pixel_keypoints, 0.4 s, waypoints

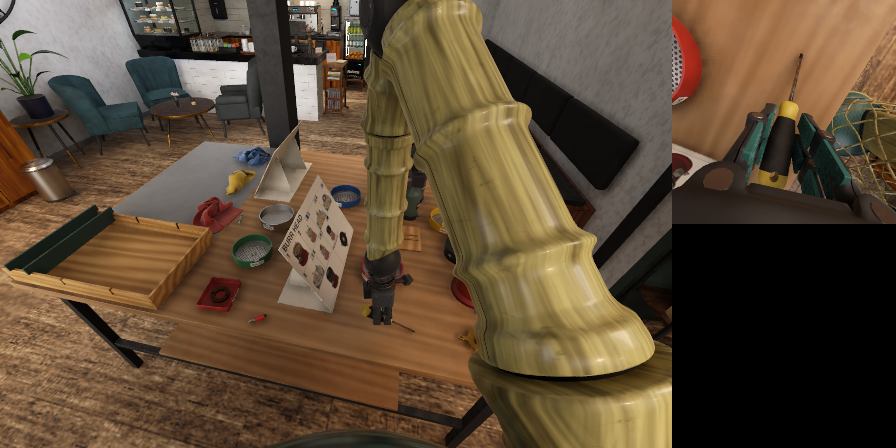R 132 260 813, 9 77 64, -3 64 -77, 31. Base. Head -16 40. Camera 818, 0 -77 -64

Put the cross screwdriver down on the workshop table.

R541606531537637514538646544 B500500500 E500500
